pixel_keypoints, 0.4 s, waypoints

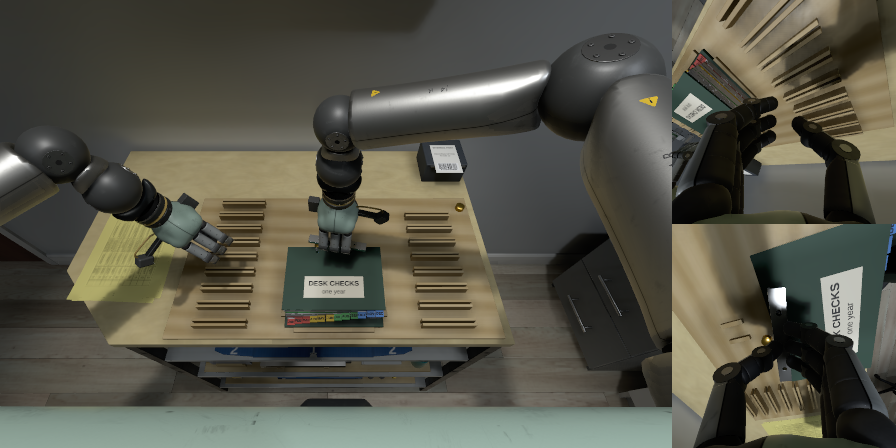R 4 35 695, -1 57 82, -18 81 -56, 1, tips 0 -10 143, 23 8 145, 0 8 145, -23 9 145. L -257 43 674, 34 42 84, -75 -42 51, 17, tips 0 18 145, 23 -16 146, 0 -16 147, -23 -16 146. Base. Head 0 55. Camera 726, 0 -57 -82

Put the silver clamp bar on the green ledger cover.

R499482494499526492499534497t500523487i500488494m500489495r500489495 L336493500376524498383533503t500500500i500500500m500500499r500500500 B500500500
